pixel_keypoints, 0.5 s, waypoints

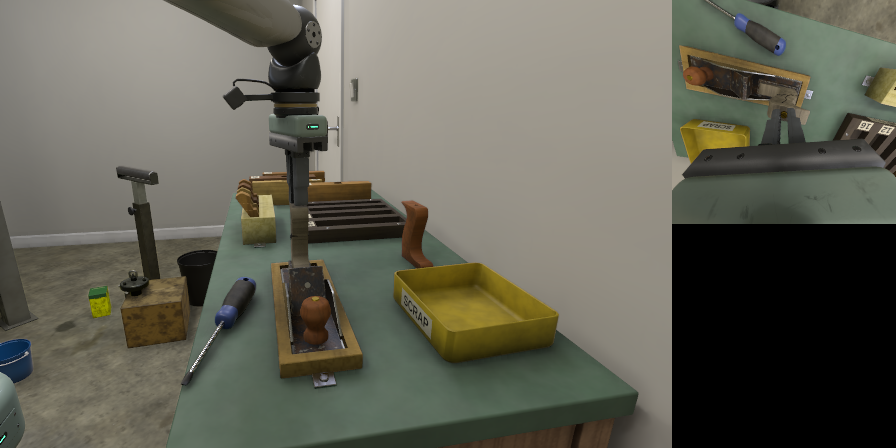R -58 -43 602, 0 96 30, -48 -26 84, 9. Camera 287, 0 -95 -30

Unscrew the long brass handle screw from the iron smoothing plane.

R459335499467460489456451509
